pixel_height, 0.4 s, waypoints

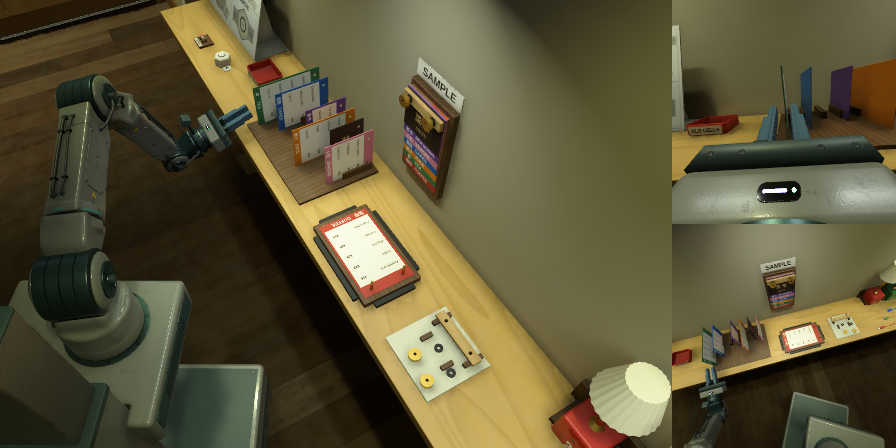R -256 928 1102, 85 -26 46, 48 0 -88, 18. Base. Camera 984, -1 79 61, 100 1 0

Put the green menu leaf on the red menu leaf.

R261109049498500500500
